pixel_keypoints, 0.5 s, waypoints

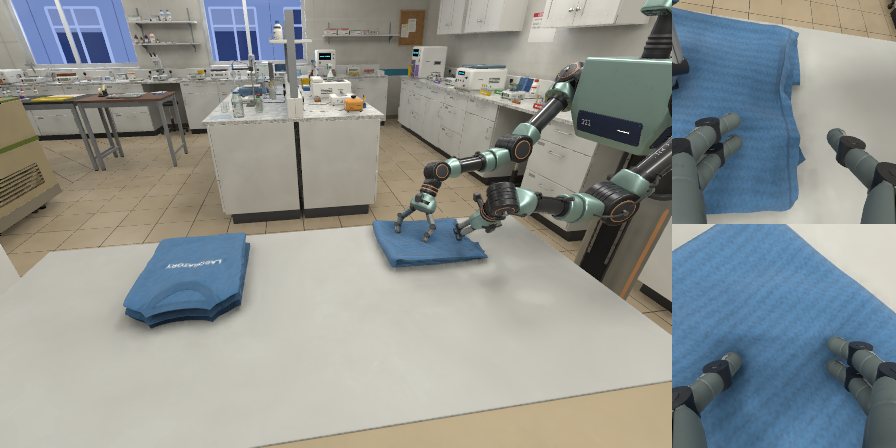R 264 34 1149, -37 93 2, -81 -34 48, 80, tips 0 -49 145, 12 48 147, -12 48 147. L 448 27 1065, 7 39 92, 98 -18 0, 80, tips 0 49 146, 12 -48 147, -12 -47 147. Base. Camera 1412, -1 -88 -48

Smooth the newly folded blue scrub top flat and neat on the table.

R587468502586522505562508501t500502500i500500500m500500500 L641499524644513524612522524t500500500i500500500 B500500500
